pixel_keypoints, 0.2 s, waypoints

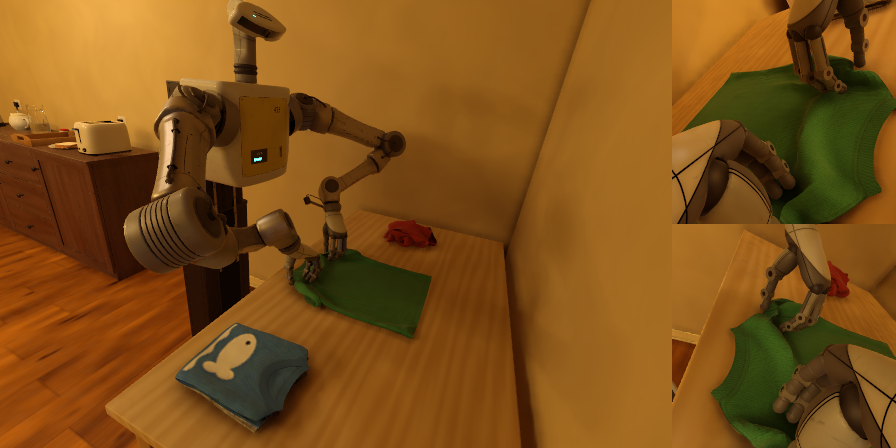R -113 164 942, -17 89 43, 76 -16 64, 38, tips 14 24 134, 25 78 135, 6 78 135, -11 79 132. L -25 104 1107, -18 89 42, -43 -46 78, 38, tips 14 -24 134, 25 -78 136, 7 -78 136, -11 -78 132. Base. Camera 1313, 8 -92 -39

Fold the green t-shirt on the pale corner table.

R468527493454582490472574497t500500500i500500500m500501500r500500500 L500496498491532503497548494t500500500i500499500m500499500r500500500 B500500500
